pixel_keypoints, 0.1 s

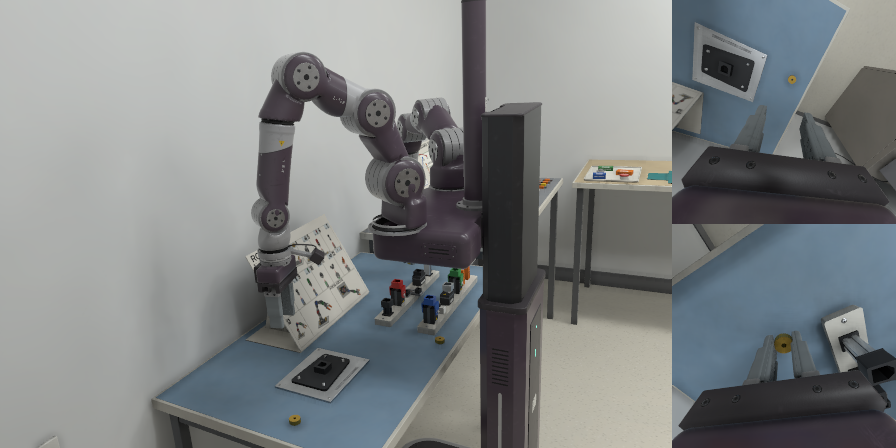R 266 129 1992, 8 95 29, 70 15 -70, 23. L -113 194 1171, 8 95 29, -31 30 -90, 48. Base. Camera 762, -8 -95 -29

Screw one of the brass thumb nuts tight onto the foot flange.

R566507477565554473571556480 L440556500439646500452624500 B500500500
